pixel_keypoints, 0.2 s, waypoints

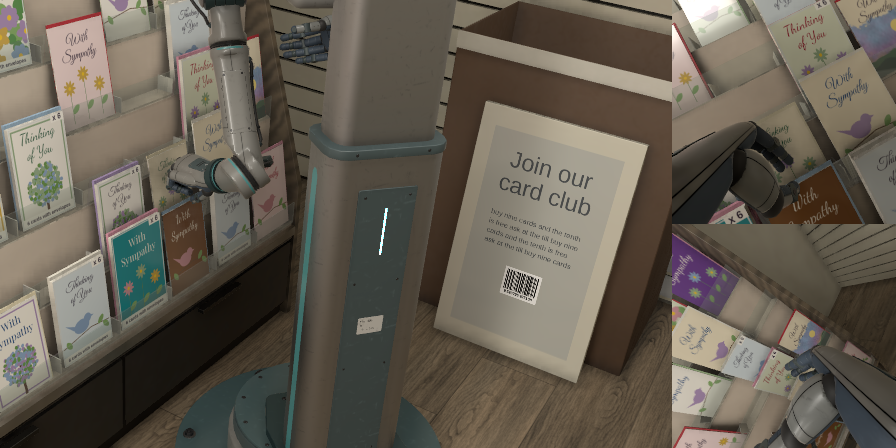R -87 -367 1796, -95 19 -26, -26 1 97, 93, tips 15 -10 122, 21 103 119, 4 105 123, -13 105 119, -28 101 98. L -294 -65 1831, -32 54 78, 73 66 -15, 21, tips 15 -30 122, 24 -65 123, 6 -65 123, -9 -32 78, -19 -32 70. Camera 1307, 10 -88 -46

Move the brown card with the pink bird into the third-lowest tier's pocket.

R512206500 L365396500360461500344438500t500500500i500499501m500499500r500500500l501500500
